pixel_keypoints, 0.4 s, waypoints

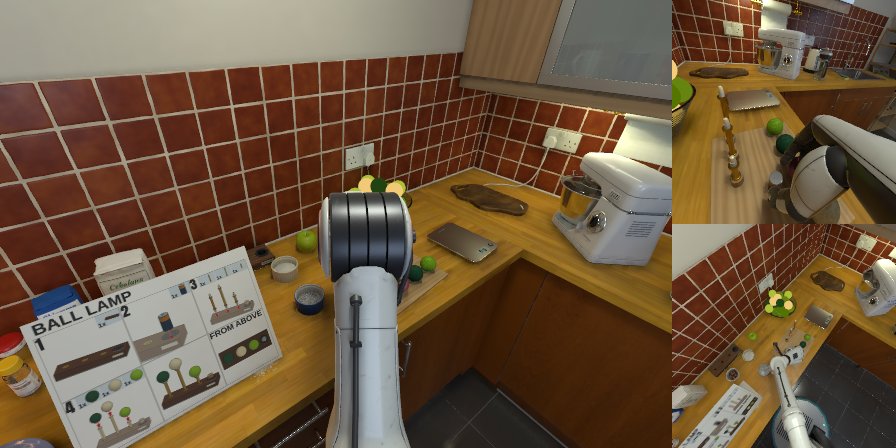R 162 141 1004, 2 52 85, 100 2 -3, 24, tips 21 35 176, 21 98 178, 9 62 106, -14 57 94, -30 56 85. Base. Head -42 32. Camera 1631, 0 -85 -53

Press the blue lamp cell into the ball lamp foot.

R554543513543567512555568512t500500500i500499500m500500500r500501500l500499500 B500500500
